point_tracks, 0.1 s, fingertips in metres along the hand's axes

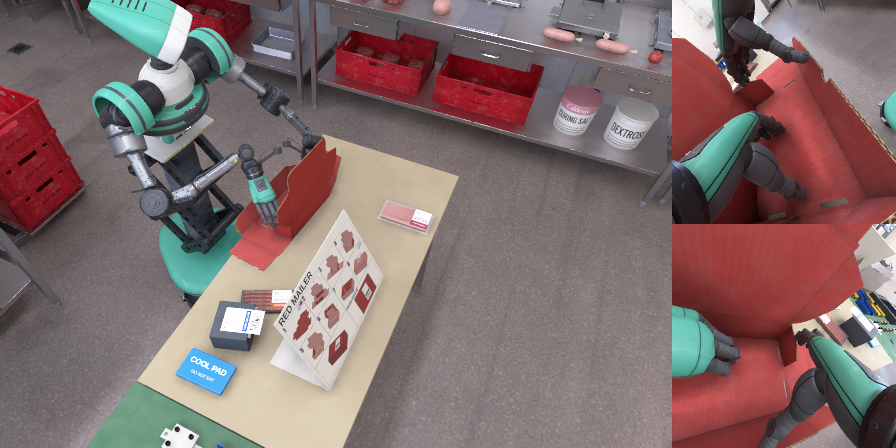R -224 -56 1679, 7 57 82, 44 72 -54, 96, tips 15 -36 107, 19 130 107, 4 130 109, -13 131 104, -31 125 83. L -134 -95 1782, 0 66 75, 39 -69 61, 89, tips 14 7 124, 21 -97 126, 4 -97 124, -13 -100 122, -28 -98 106. Base. Camera 2119, 1 -64 -77
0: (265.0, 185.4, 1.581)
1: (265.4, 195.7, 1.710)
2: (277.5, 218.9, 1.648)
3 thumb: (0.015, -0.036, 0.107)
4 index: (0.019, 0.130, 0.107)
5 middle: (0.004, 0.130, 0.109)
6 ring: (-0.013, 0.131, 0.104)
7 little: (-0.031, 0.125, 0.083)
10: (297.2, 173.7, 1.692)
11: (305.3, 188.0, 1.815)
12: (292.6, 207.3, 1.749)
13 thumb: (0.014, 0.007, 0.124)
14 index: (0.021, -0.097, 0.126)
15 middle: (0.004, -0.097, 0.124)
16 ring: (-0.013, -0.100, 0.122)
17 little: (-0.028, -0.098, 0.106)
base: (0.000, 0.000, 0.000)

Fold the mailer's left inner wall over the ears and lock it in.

0: (264.2, 188.9, 1.582)
1: (261.4, 198.1, 1.709)
2: (277.4, 220.7, 1.656)
3 thumb: (0.015, -0.036, 0.106)
4 index: (0.022, 0.122, 0.112)
10: (298.1, 177.8, 1.708)
11: (305.6, 191.4, 1.831)
12: (293.3, 210.4, 1.767)
13 thumb: (0.015, 0.004, 0.125)
14 index: (0.021, -0.098, 0.126)
15 middle: (0.004, -0.098, 0.125)
17 little: (-0.028, -0.099, 0.105)
